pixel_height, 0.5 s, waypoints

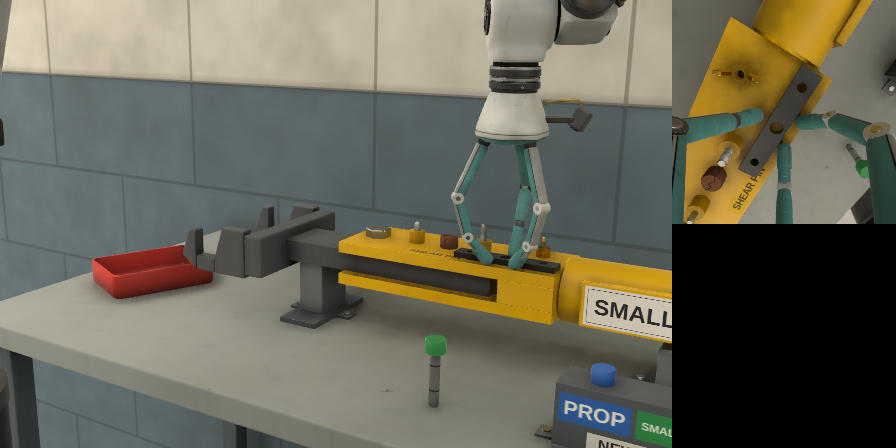R 211 279 968, 0 100 0, -52 0 -85, 34, tips 0 -31 199, 16 11 199, -18 11 198. Base. Camera 420, 0 24 97, 100 -1 0

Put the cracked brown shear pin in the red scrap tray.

R501224180500490500507t500503500i507502501m495503502 B500500500
